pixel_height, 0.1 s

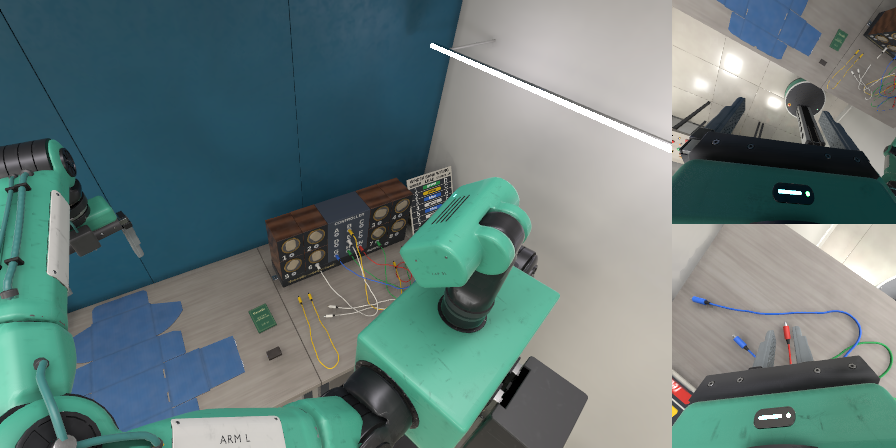R 485 1208 990, 47 87 -15, -29 -1 -96, 26. L -397 503 398, 0 100 0, 71 0 70, 110. Base. Camera 1283, 1 70 71, 100 -1 0

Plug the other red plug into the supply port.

R446265062500502499500 L101267780 B500500500
